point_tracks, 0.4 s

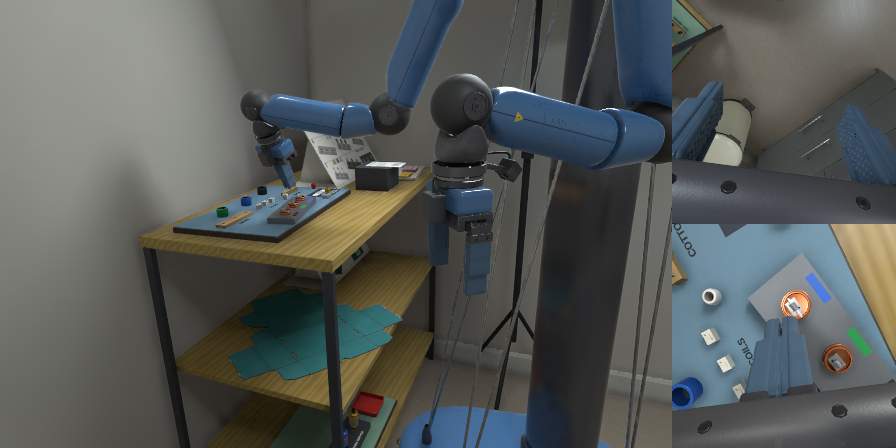R -126 -112 1222, 30 77 57, 76 17 -63, 1. L 167 64 637, 5 95 30, 24 28 -93, 94. Base. Camera 1200, -5 -95 -30
0: (271.3, 142.2, 1.154)
1: (285.4, 180.7, 1.229)
2: (290.9, 181.6, 1.216)
10: (457.1, 184.9, 0.601)
11: (475.9, 285.7, 0.584)
12: (436.3, 254.9, 0.690)
base: (0.000, 0.000, 0.000)

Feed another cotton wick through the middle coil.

0: (269.6, 162.0, 1.052)
1: (282.7, 189.1, 1.157)
2: (290.1, 189.3, 1.152)
10: (457.5, 184.9, 0.600)
11: (476.2, 285.7, 0.583)
12: (436.5, 254.9, 0.689)
